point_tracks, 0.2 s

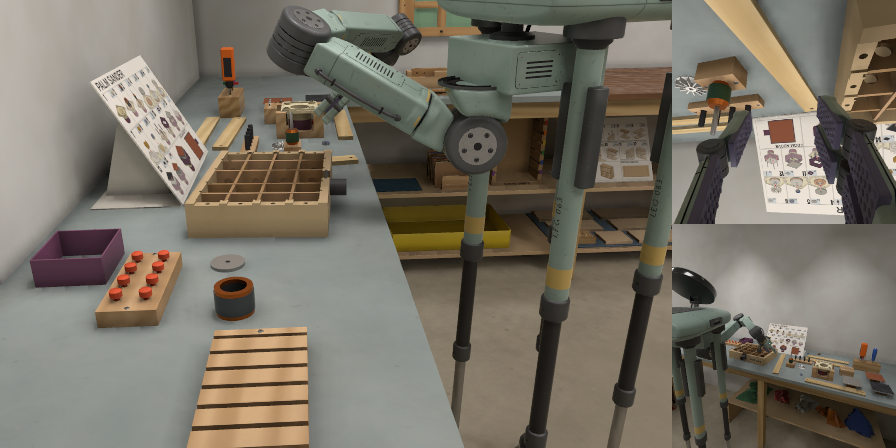R -19 -273 1478, -68 61 41, -21 37 -90, 53. Base. Camera 455, -1 -93 -38
0: (361.8, 73.5, 1.429)
1: (330.4, 106.2, 1.511)
2: (323.6, 112.4, 1.445)
base: (0.000, 0.000, 0.000)

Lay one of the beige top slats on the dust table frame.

0: (361.8, 73.5, 1.428)
1: (330.4, 106.1, 1.510)
2: (323.7, 112.3, 1.444)
base: (0.004, -0.039, -0.043)
